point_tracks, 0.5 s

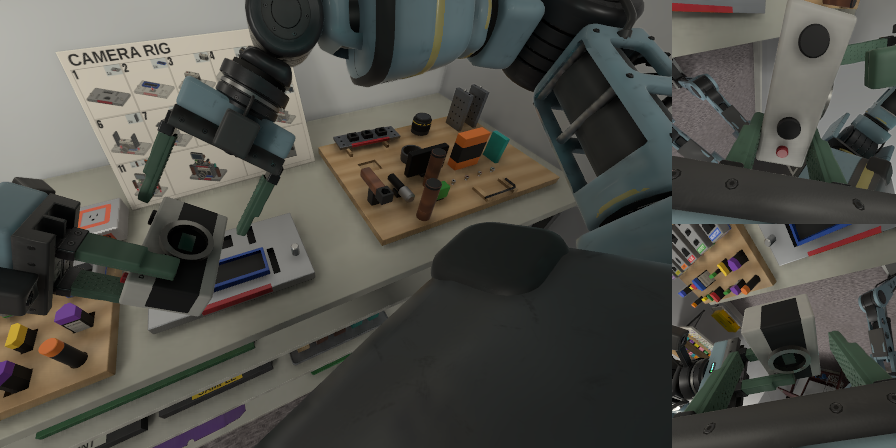R -152 -18 318, -49 85 20, 81 35 47, 92. L -177 57 281, 82 32 47, 56 -63 -53, 42. Base. Head -42 48. Camera 464, 0 -67 -74
0: (244.7, 106.9, 0.294)
1: (143.0, 186.2, 0.292)
2: (246.9, 224.4, 0.344)
10: (-13.9, 245.6, 0.224)
11: (163.7, 262.8, 0.265)
12: (149.6, 295.9, 0.297)
base: (0.000, 0.000, 0.000)
head: (-0.726, 0.840)

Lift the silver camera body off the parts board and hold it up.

0: (335.8, 76.8, 0.333)
1: (238.8, 117.0, 0.355)
2: (290.5, 174.2, 0.373)
10: (-18.8, 225.7, 0.219)
11: (159.8, 258.5, 0.262)
12: (146.6, 283.1, 0.292)
head: (-0.723, 0.840)
